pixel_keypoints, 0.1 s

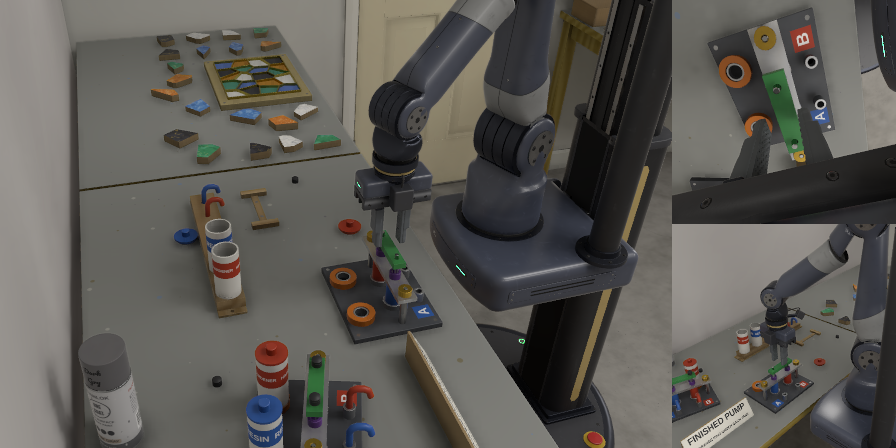R 86 19 1158, -2 82 57, 95 -15 26, 30. Base. Camera 808, 2 -82 -57

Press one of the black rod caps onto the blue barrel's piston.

R546417482527519481555509484 B500500500
